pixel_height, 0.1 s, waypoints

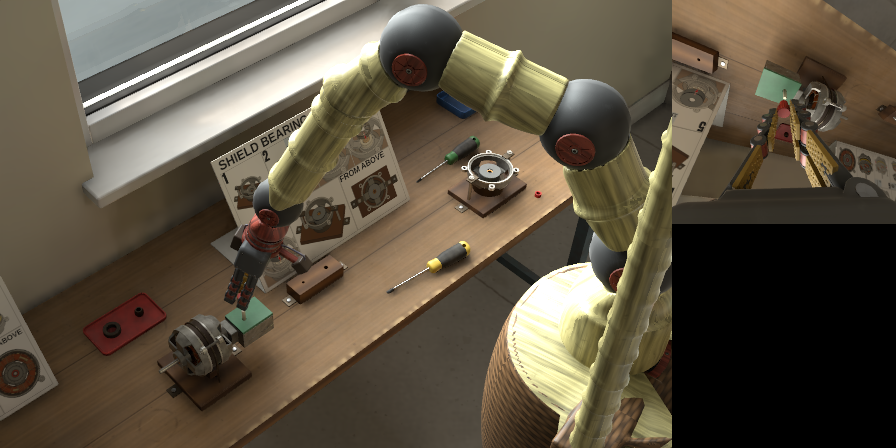R -173 1320 1133, -29 95 12, -36 1 -93, 18. Base. Camera 1493, 0 71 70, 100 0 0

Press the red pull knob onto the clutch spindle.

R240292174500500500482 B500500500
